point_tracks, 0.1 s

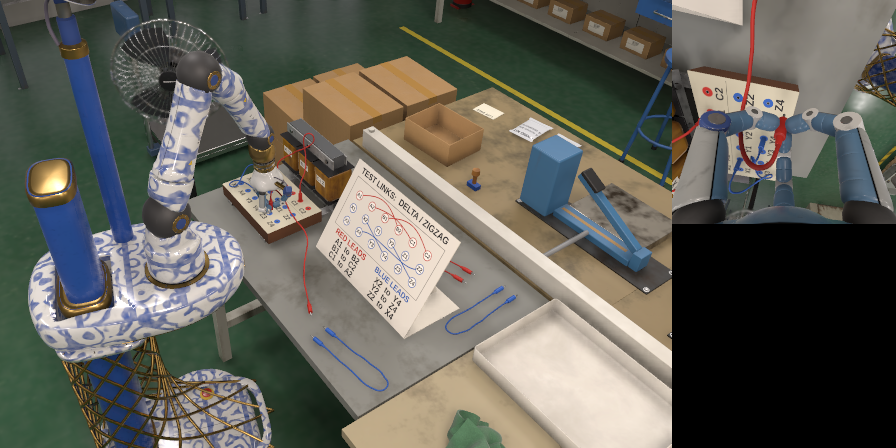R -188 -46 1925, 4 74 67, -97 20 -16, 8, tips 0 -14 131, 9 6 130, -10 5 131. Base. Camera 1359, 1 -76 -65
0: (264.9, 174.1, 1.844)
1: (274.2, 206.1, 1.928)
2: (264.7, 208.0, 1.923)
3: (0.000, -0.014, 0.131)
4: (0.009, 0.006, 0.130)
5: (-0.010, 0.005, 0.131)
base: (0.000, 0.000, 0.000)

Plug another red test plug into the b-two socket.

0: (270.1, 160.2, 1.875)
1: (279.7, 192.0, 1.958)
2: (272.8, 192.7, 1.958)
3: (0.000, -0.010, 0.129)
4: (0.006, 0.003, 0.128)
5: (-0.007, 0.002, 0.129)
